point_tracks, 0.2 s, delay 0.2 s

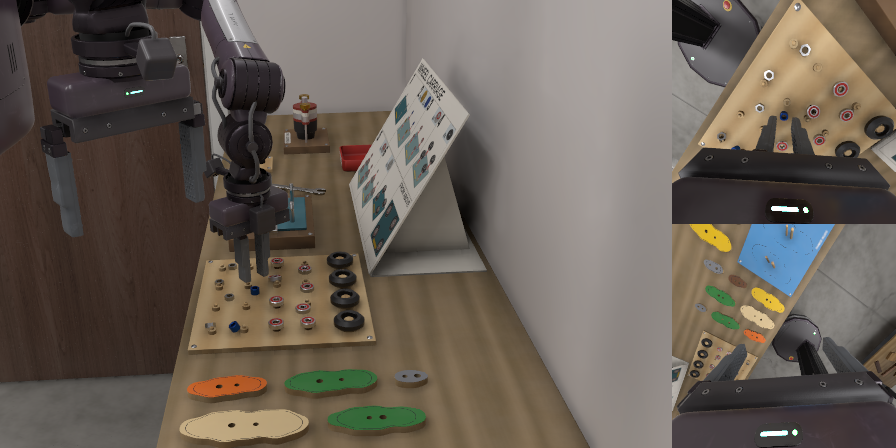R -181 -19 711, 2 92 39, -77 27 -59, 110. L -125 70 1190, 2 92 40, 78 -26 56, 21. Base. Camera 571, -2 -92 -39
0: (118.3, 70.7, 0.664)
1: (197.3, 185.4, 0.749)
2: (65.9, 221.3, 0.673)
10: (247.7, 195.6, 1.143)
11: (263.9, 265.3, 1.202)
12: (241.2, 273.2, 1.179)
base: (0.000, 0.000, 0.000)

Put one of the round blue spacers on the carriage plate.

0: (118.2, 70.7, 0.664)
1: (197.3, 185.5, 0.749)
2: (65.8, 221.5, 0.673)
10: (248.7, 208.6, 1.151)
11: (264.7, 277.1, 1.210)
12: (242.2, 285.2, 1.187)
